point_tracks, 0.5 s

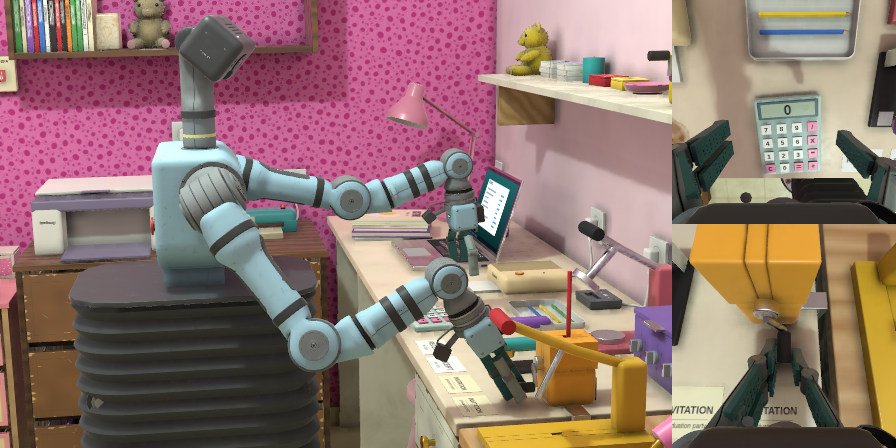R 302 279 1779, 53 82 23, 13 19 -97, 17. L 284 96 2284, 12 97 21, 12 19 -97, 120. Camera 657, -2 -98 -19
0: (478.6, 331.2, 1.752)
1: (510.4, 383.9, 1.797)
2: (516.8, 391.5, 1.761)
10: (460.4, 213.7, 2.259)
11: (473.9, 275.1, 2.216)
12: (458.2, 260.1, 2.352)

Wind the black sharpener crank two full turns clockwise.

0: (472.4, 316.1, 1.799)
1: (504.2, 369.9, 1.836)
2: (507.5, 373.8, 1.816)
10: (460.9, 213.9, 2.259)
11: (474.3, 275.4, 2.216)
12: (458.6, 260.4, 2.352)
